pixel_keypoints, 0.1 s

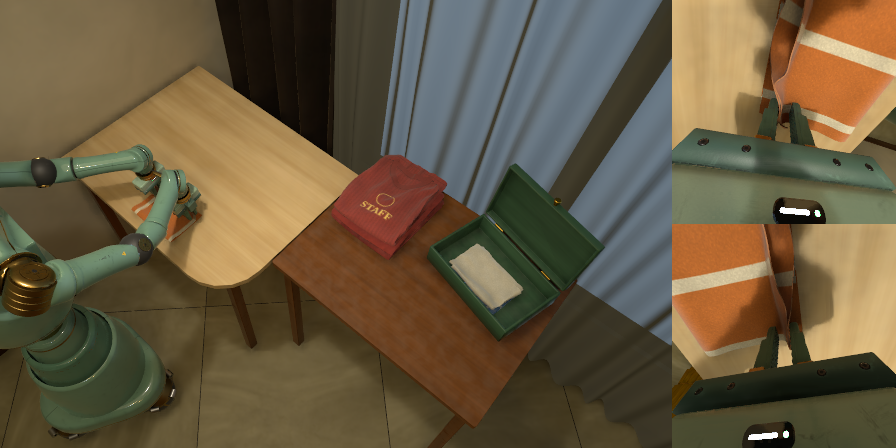R -509 -35 1897, 3 48 88, 59 -72 37, 17. L -636 -114 1944, 4 48 87, -58 72 -37, 17. Base. Camera 1615, 2 -54 -84

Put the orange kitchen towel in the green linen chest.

R346455500352488500361473502 L312421500321454501328443500 B500500500
